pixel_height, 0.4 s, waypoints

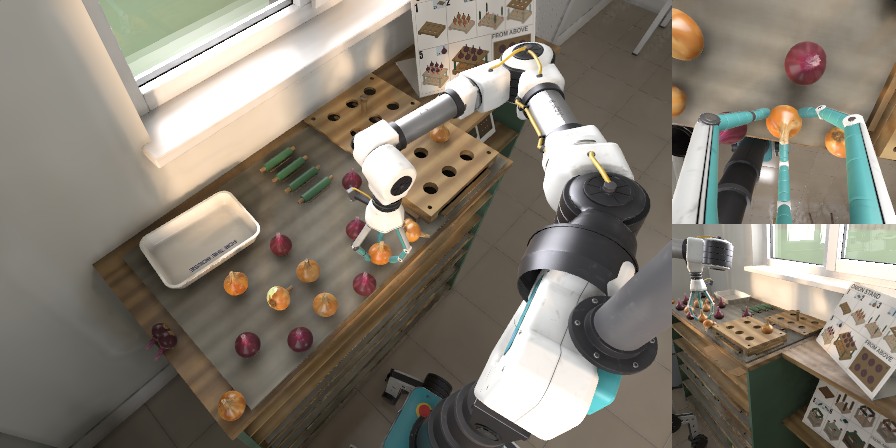R 92 930 542, 0 100 0, 90 0 44, 48, tips 0 -30 199, 26 15 199, -27 16 199. Base. Camera 969, -1 83 56, 100 1 0

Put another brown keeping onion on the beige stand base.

R390229092500500500485t500514497i480489494m520489495 B500500500
